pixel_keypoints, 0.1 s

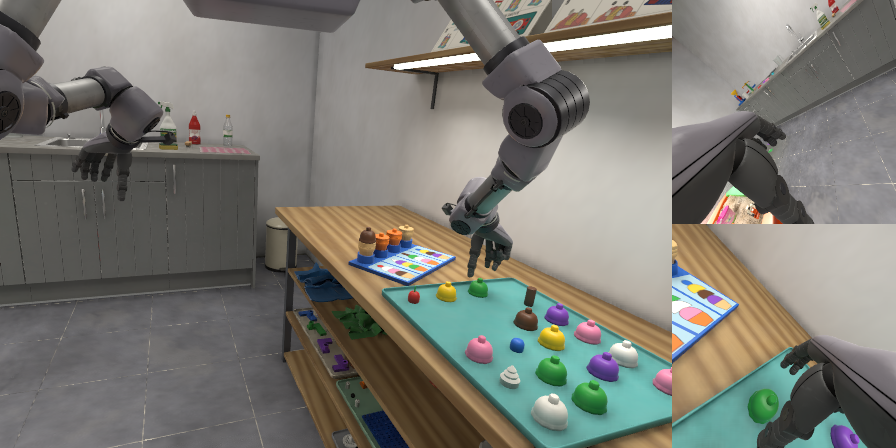R 370 111 1033, -8 96 27, 75 -12 65, 84, tips 15 -3 125, 25 96 126, 5 96 126, -11 40 66, -27 38 59. L -513 -87 923, -30 90 30, 73 42 -54, 96, tips 15 12 123, 26 -105 124, 5 -106 125, -16 -106 122, -40 -102 103. Base. Camera 1211, 8 -96 -27

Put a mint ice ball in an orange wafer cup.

R653497499633571497656559501t500500500i500500500m500500500r500500500l500500500 L282365500 B500500500
